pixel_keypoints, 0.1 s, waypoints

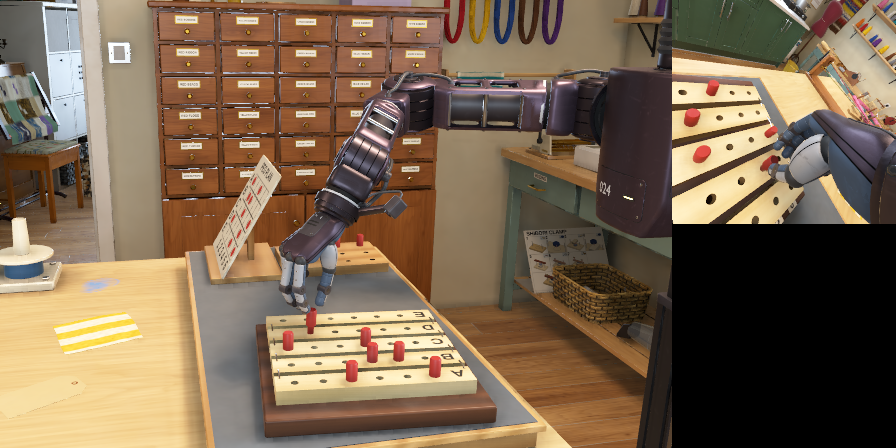R -33 103 954, -1 96 27, -76 16 -62, 16, tips 12 25 104, 20 54 105, 5 52 105, -9 35 52, -18 34 46. Base. Camera 480, 2 -96 -27

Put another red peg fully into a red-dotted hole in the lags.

R476485500483610498466617502t500505500i499495500m500496500r500499504l501499504 B500500500
